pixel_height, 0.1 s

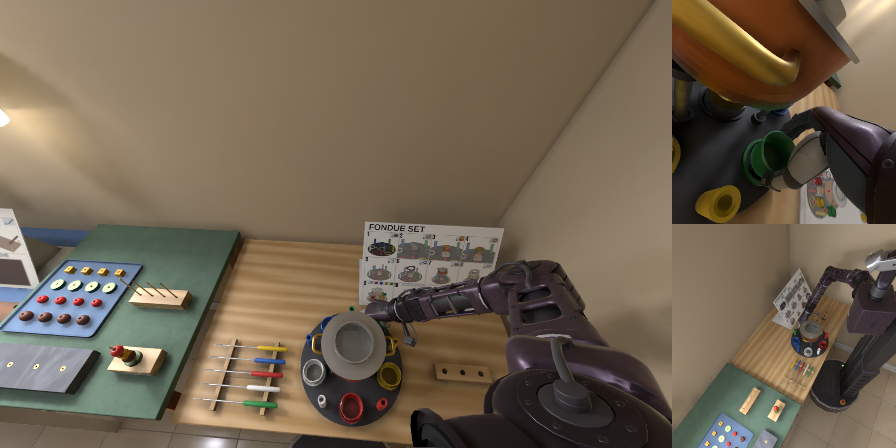R 113 764 287, -1 100 0, -95 -1 31, 51, tips 13 6 105, 20 70 105, 5 69 105, -8 34 51, -18 34 46. Base. Head -17 47. Camera 822, 0 73 68, 100 0 0

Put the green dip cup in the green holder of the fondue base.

R372326044501500500485t501506500i500498500m500498500r500500500l500500500 B500500500
